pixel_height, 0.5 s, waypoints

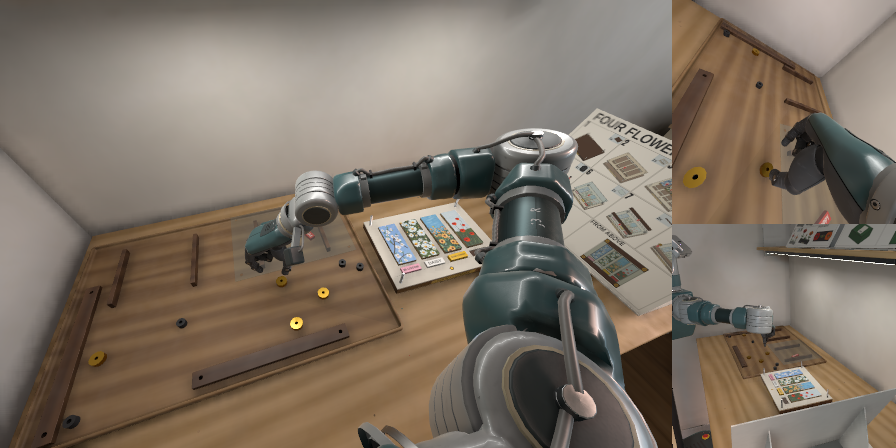R -140 483 327, 0 100 -1, -100 0 10, 25, tips 15 19 124, 15 75 125, 6 43 74, -10 40 66, -21 39 59. Base. Head -38 46. Camera 559, 0 72 69, 100 0 0

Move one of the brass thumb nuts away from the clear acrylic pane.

R279272049500495500499t500500500i500500500m500500500r500500500l500500500 B500500500
